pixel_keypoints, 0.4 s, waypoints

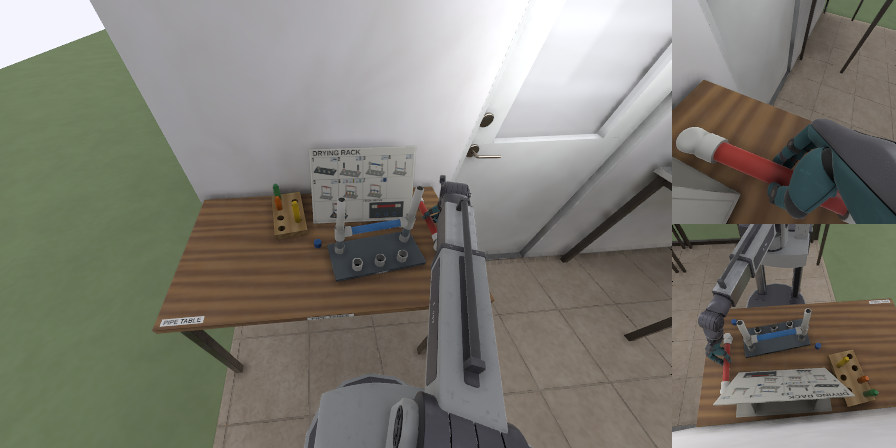R 382 -24 997, -47 29 84, 88 28 39, 21, tips 14 26 122, 24 61 123, 7 62 123, -8 30 72, -17 31 63. Base. Camera 776, 0 -67 -74

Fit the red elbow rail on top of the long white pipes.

R633454409600473415605475412t502518495i498491498m499492497r500499494l501500495 B500500500
